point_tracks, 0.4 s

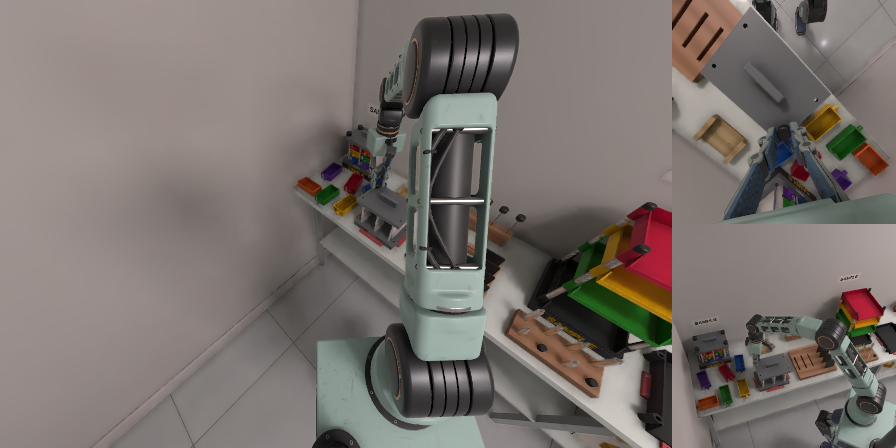R 145 -149 775, 0 63 78, -96 21 -17, 22. Base. Camera 647, 0 -63 -78
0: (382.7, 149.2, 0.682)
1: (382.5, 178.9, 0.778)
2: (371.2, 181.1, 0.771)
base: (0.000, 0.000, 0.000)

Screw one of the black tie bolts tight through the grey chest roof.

0: (382.2, 148.8, 0.683)
1: (378.8, 180.7, 0.772)
2: (373.9, 178.3, 0.780)
